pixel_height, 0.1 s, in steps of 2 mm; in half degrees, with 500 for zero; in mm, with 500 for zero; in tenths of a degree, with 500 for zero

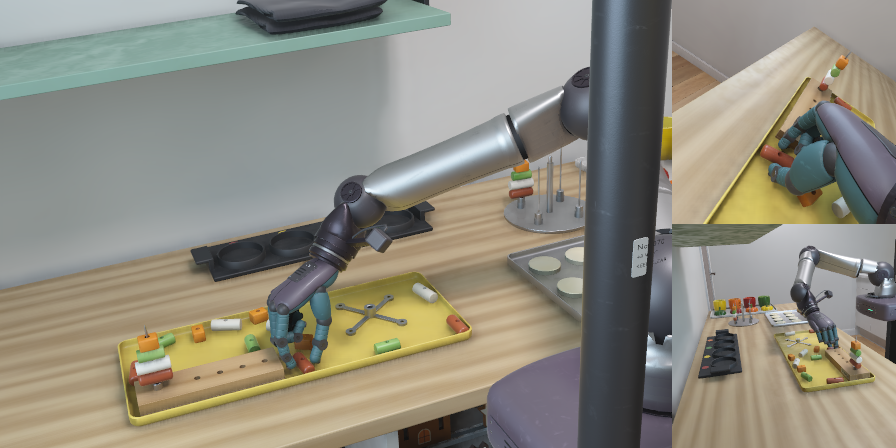R -106 654 1001, -3 97 -25, -88 -14 -45, 11, tips 15 29 124, 15 65 126, 6 43 75, -10 40 66, -21 39 60. Base. Camera 1498, -4 41 91, 100 9 0

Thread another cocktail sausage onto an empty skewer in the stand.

R302356421500500500495t500505500i500495500m500500500r499500499l500500500 B500500500
